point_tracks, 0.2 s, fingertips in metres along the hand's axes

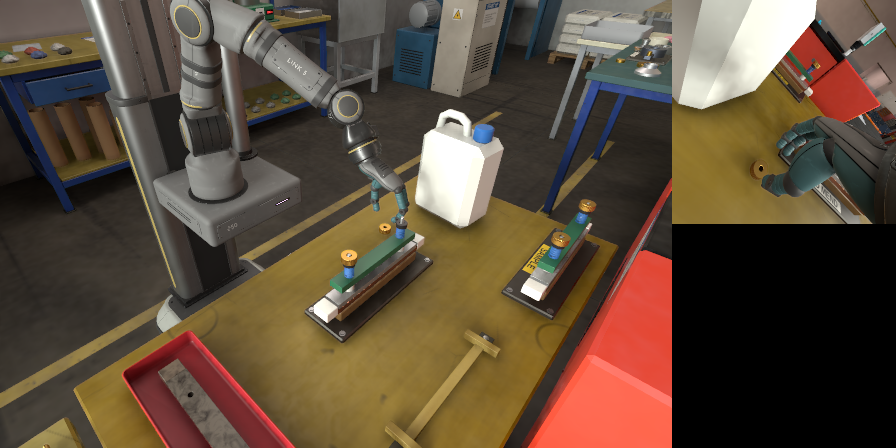R 103 -25 788, 0 81 59, 72 41 -56, 38, tips 12 14 104, 20 65 105, 5 64 105. Base. Camera 497, 0 -81 -59
0: (390.6, 157.2, 0.717)
1: (374.6, 205.1, 0.804)
2: (397.0, 216.2, 0.772)
3 thumb: (0.012, 0.014, 0.104)
4 index: (0.020, 0.065, 0.105)
5 middle: (0.005, 0.064, 0.105)
base: (0.000, 0.000, 0.000)

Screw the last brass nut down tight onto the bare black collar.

0: (390.2, 163.5, 0.723)
1: (374.4, 210.3, 0.811)
2: (396.7, 221.6, 0.778)
3 thumb: (0.013, 0.014, 0.104)
5 middle: (0.005, 0.065, 0.105)
